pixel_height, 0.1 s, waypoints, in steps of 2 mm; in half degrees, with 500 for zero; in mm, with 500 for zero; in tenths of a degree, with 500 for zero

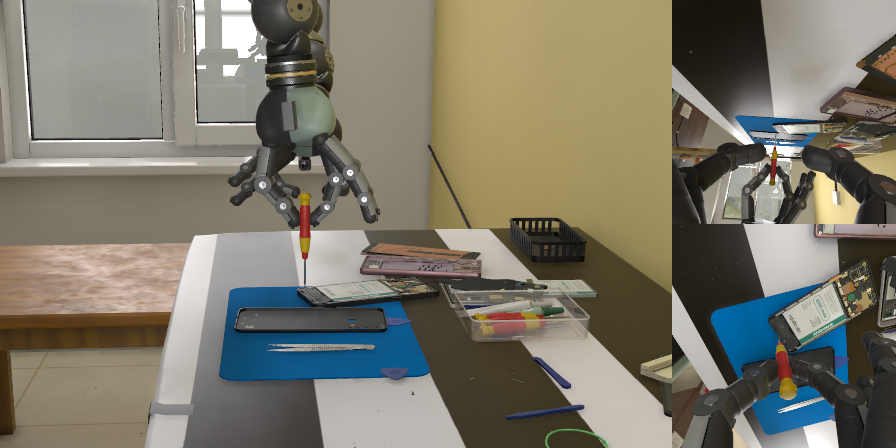R -36 245 1127, 9 99 -7, 99 -10 -8, 6, tips 0 -12 144, 23 78 145, 0 11 146, -23 78 145. L -33 263 1324, 3 71 -71, 100 0 5, 29, tips 0 24 129, 23 -102 129, 0 -23 131, -23 -103 129. Base. Camera 1051, 0 22 97, 100 0 0

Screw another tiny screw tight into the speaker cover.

R304212404500471500494t500518492i500500500m500471484r500500500 L310195394501500500501t500500500i500501501m500500500r500500500
